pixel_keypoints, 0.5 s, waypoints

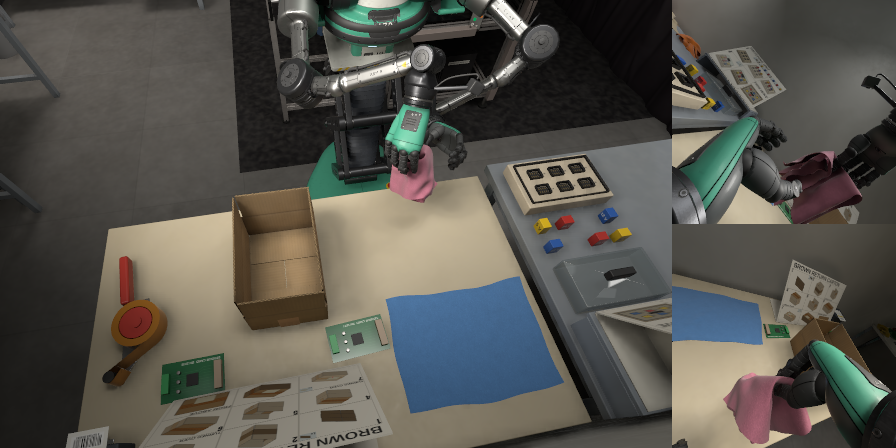R 171 -129 841, 12 53 84, -42 79 -44, 0, tips 14 37 125, 22 50 126, 4 53 128, -13 47 122, -27 49 109. L 255 -181 940, -54 61 -59, -84 -32 43, 62, tips 15 -9 124, 21 -86 126, 4 -85 125, -13 -86 122, -27 -87 109. Base. Camera 1711, 0 -51 -86

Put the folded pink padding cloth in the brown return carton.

R578354500576406502572420498t508544476i496475487m501483490r500500500l500500500 L603381462565409465604424453t500510500i500491500m500490500r500490500l500490497 B500500500
